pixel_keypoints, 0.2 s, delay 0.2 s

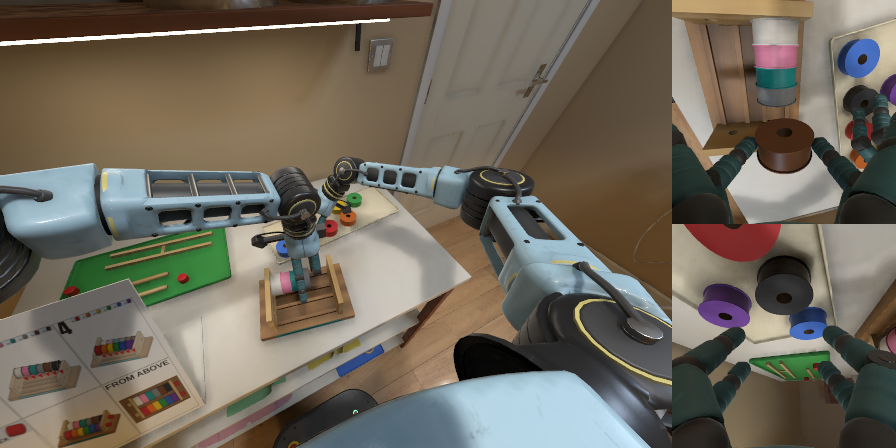R -98 -4 677, -61 58 53, 11 73 -67, 67, tips 18 -41 131, 19 42 132, -19 41 131, -19 -41 131. L -72 83 526, -3 57 82, -24 -80 55, 112, tips 19 92 116, 19 -95 112, -19 -34 131, -19 35 131. Base. Camera 1361, 0 -68 -74

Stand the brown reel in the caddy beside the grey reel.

R490469533468492525468520536i500500500m500500500r500500500 L467530568466531553476603561t500500500i500500500m500506499r500494500 B500500500
